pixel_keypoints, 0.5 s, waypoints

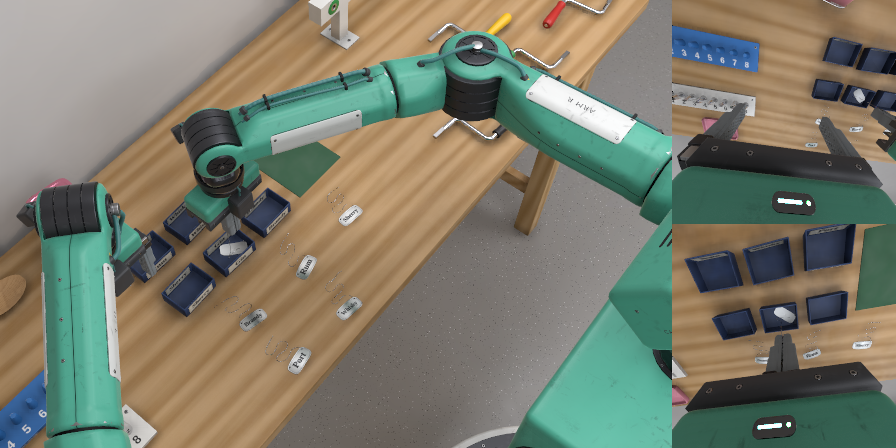R -161 1 1319, 1 52 85, 63 -67 40, 0. L -297 99 1160, 1 52 85, 63 -66 40, 110. Camera 2043, 0 -52 -85

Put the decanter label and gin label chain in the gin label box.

R385470544389538540399522541 L259542500315559500245659500
